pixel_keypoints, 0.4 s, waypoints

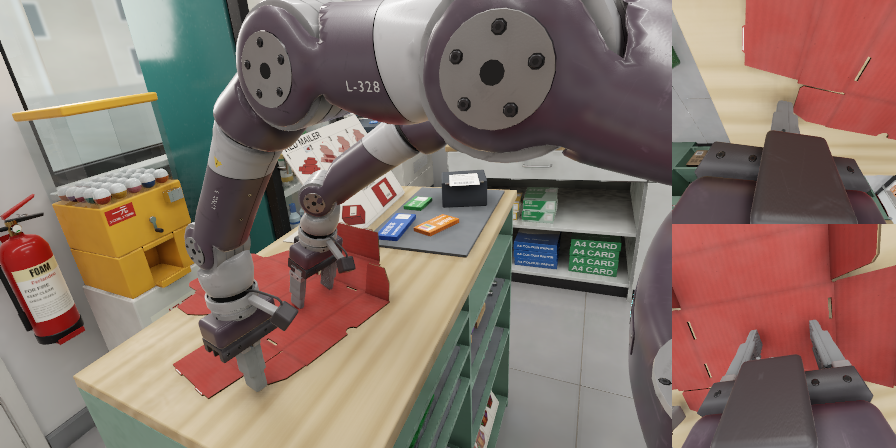R -46 132 810, -9 82 56, 69 -36 63, 70. L -118 226 594, 14 92 36, 67 -36 65, 0. Base. Camera 432, -14 -92 -37

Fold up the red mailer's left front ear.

R480528503458617500493585504 L403634507427731506416743506 B500500500
